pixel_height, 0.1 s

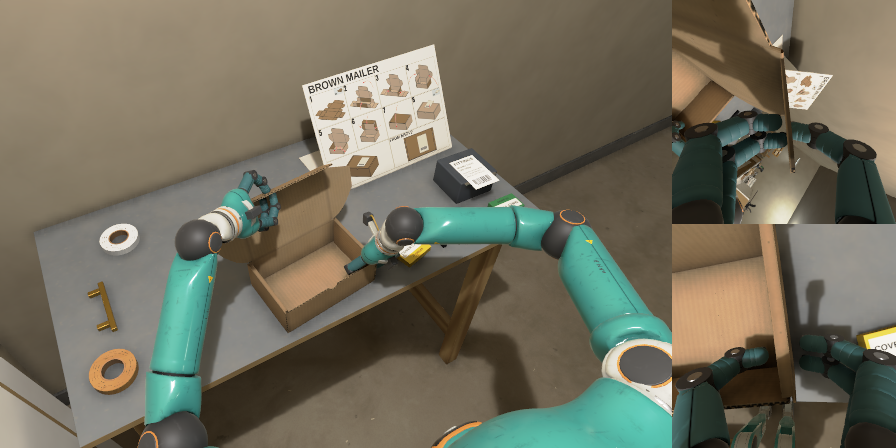R 77 896 696, -25 92 31, 85 6 52, 30, tips 0 -24 130, 12 23 131, -12 23 131. L -125 682 709, 38 36 85, -28 -83 48, 1, tips 0 11 131, 12 -10 125, -12 -3 130. Base. Camera 930, 1 74 68, 100 -1 0

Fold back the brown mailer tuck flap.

R364264034500500500499t500500500i500500500m500499500 L269193247500500500499t500504507i500485514m500497506
